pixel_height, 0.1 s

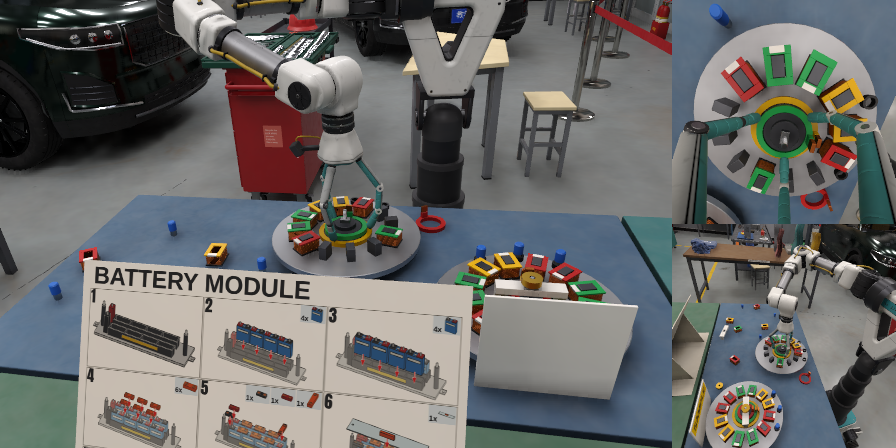R -3 522 914, 3 100 -1, 50 -1 87, 82, tips 0 -47 199, 41 23 199, -42 25 199. Base. Camera 573, -2 49 87, 100 4 0

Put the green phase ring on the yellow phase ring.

R344225049500500500502t500500500i501501501m500500500 B500500500
